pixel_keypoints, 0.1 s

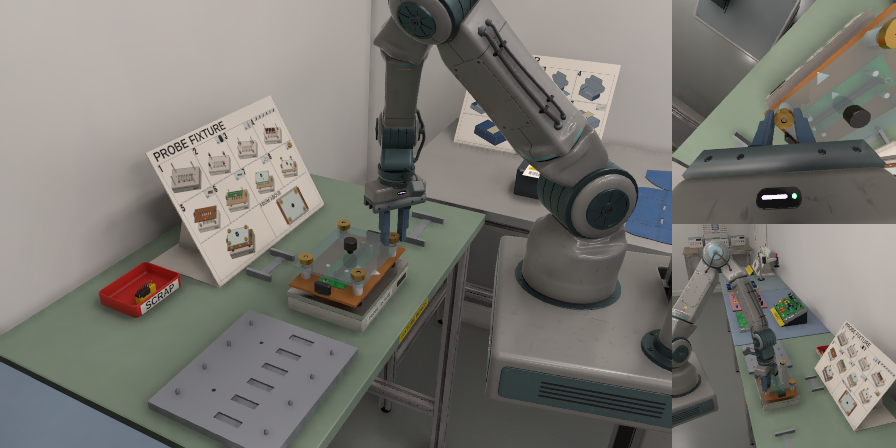R 113 24 1230, 1 87 49, -91 21 -36, 27. Base. Camera 725, 0 -88 -48

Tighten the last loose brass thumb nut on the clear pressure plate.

R558435501564513499548520502 B500500500
